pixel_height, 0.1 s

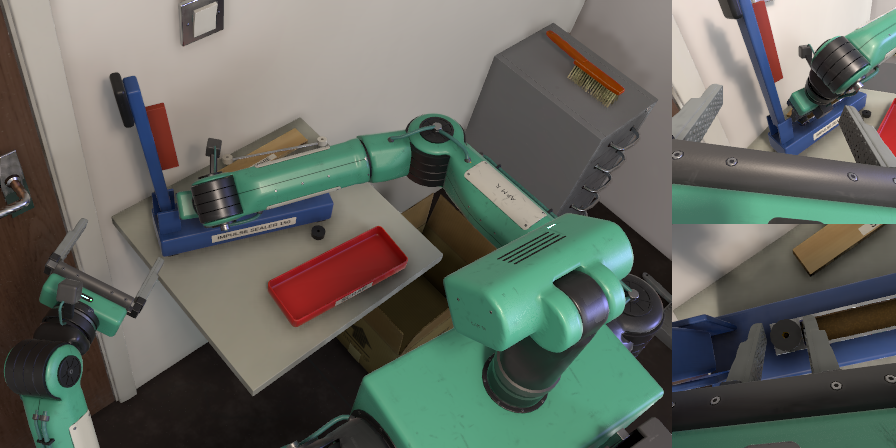R -106 1123 851, -17 80 57, 96 0 28, 36. L -201 923 607, 28 7 96, 91 31 -28, 110. Base. Camera 1216, 10 80 59, 99 -12 0

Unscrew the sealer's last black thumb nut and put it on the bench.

R204202093500494500485 L118247293500500500500 B500500500
